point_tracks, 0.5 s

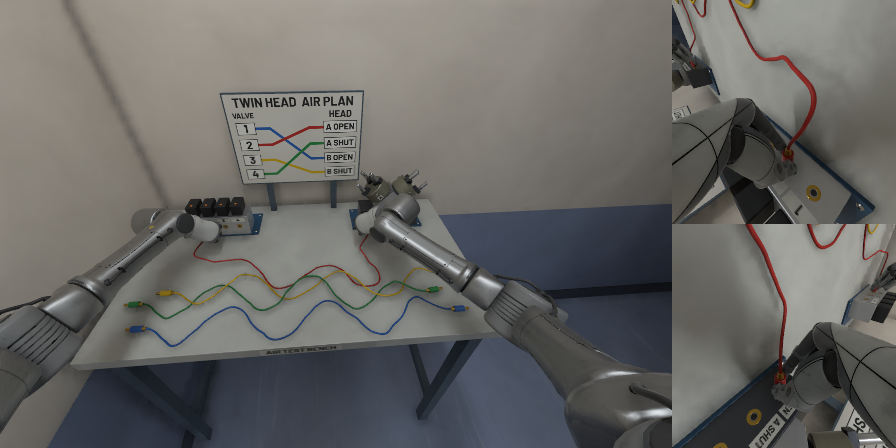R 119 -4 926, 18 -13 98, -90 38 21, 1, tips 17 40 134, 18 65 136, 7 48 68, -11 46 60. L -427 22 896, -30 -11 95, -90 -28 -32, 2, tips 17 -38 134, 17 -63 136, 7 -49 68, -11 -46 60. Base. Camera 1483, 0 -77 -63
0: (367.0, 226.6, 0.809)
1: (371.8, 220.7, 0.923)
2: (366.3, 222.9, 0.928)
3: (0.017, 0.040, 0.134)
4: (0.018, 0.065, 0.136)
5: (0.007, 0.048, 0.068)
6: (-0.011, 0.046, 0.060)
10: (202.9, 234.7, 0.782)
11: (205.6, 228.6, 0.892)
12: (212.4, 230.4, 0.899)
13: (0.017, -0.038, 0.134)
14: (0.017, -0.063, 0.136)
15: (0.007, -0.049, 0.068)
16: (-0.011, -0.046, 0.060)
base: (0.000, 0.000, 0.000)

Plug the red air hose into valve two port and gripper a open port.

0: (366.7, 223.9, 0.820)
1: (371.3, 218.2, 0.935)
2: (366.1, 220.3, 0.939)
3: (0.021, 0.075, 0.117)
4: (0.024, 0.029, 0.118)
10: (204.1, 231.8, 0.793)
11: (206.9, 226.0, 0.903)
12: (213.1, 227.6, 0.910)
13: (0.021, -0.074, 0.117)
14: (0.024, -0.027, 0.117)
16: (-0.012, -0.046, 0.060)
